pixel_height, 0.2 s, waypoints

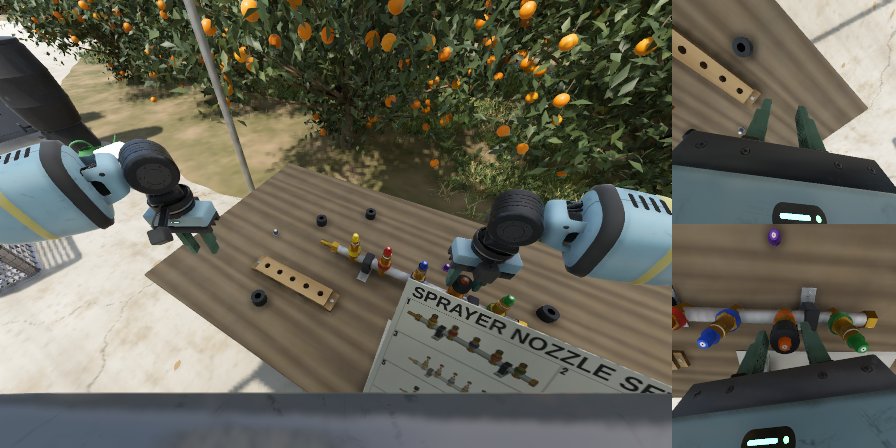R 289 461 258, 0 100 0, 97 0 -24, 45. L -300 404 316, 0 100 0, -100 0 1, 34. Base. Camera 573, 0 72 69, 100 0 0

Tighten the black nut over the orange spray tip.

R462282112500499500500 L203246168 B500500500
